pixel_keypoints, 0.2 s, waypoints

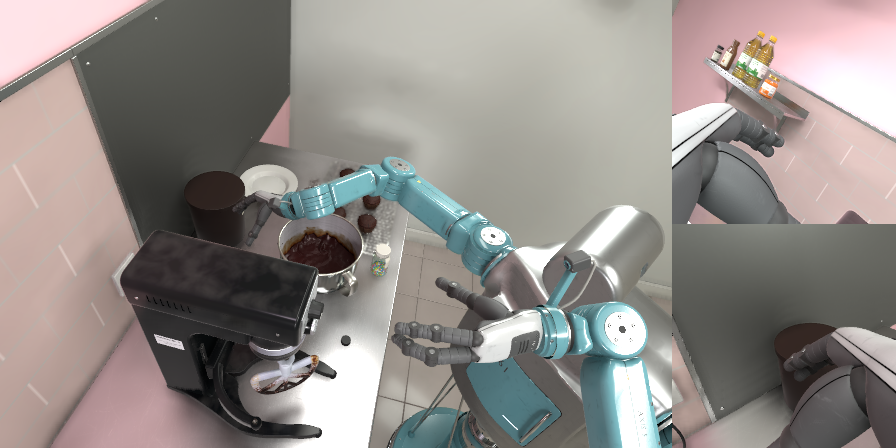R -227 1 1058, -70 65 29, -37 -68 63, 96, tips 15 -12 123, 21 106 124, 4 106 125. L 115 107 554, -81 -28 51, 58 -41 70, 96, tips 15 12 123, 21 -106 124, 4 -106 125. Camera 1076, 8 -70 -71

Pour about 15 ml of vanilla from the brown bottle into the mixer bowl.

R440450500413524500402476499i500500500m500500500 L683681500
